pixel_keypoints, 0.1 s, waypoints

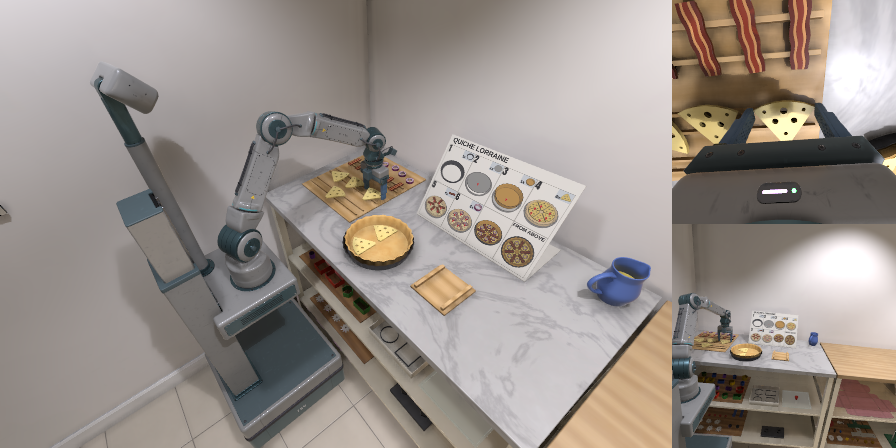R 153 -130 1336, 10 75 66, 59 49 -64, 87. Base. Camera 820, -10 -75 -65

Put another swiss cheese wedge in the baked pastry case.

R540405453534437456549454457 B500500500
